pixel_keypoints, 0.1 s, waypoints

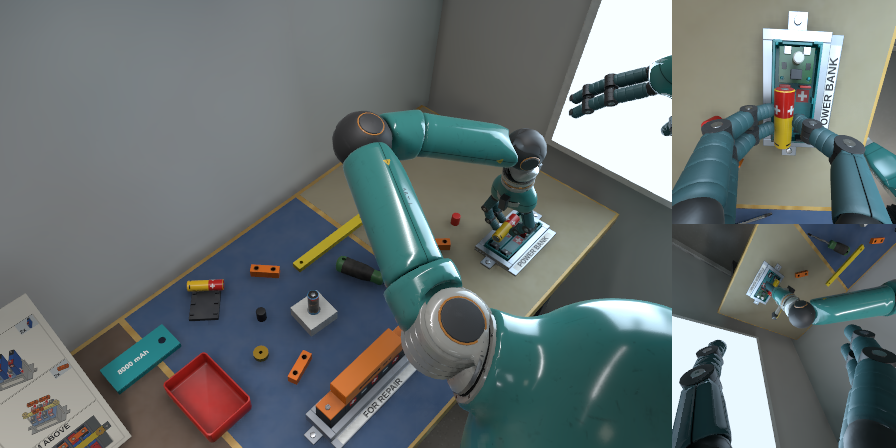R 412 -154 837, -23 26 94, -96 -21 -18, 126, tips 0 -75 146, 12 74 147, -12 74 147. L 350 4 1207, 10 56 82, 71 53 -46, 16, tips 0 16 145, 12 -17 146, -12 -17 147. Base. Camera 1766, 0 -66 -75

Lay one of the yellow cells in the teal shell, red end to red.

R851272501831356500741318501 L676453507672510509663501504t500491497i500506498m500508497 B500500500
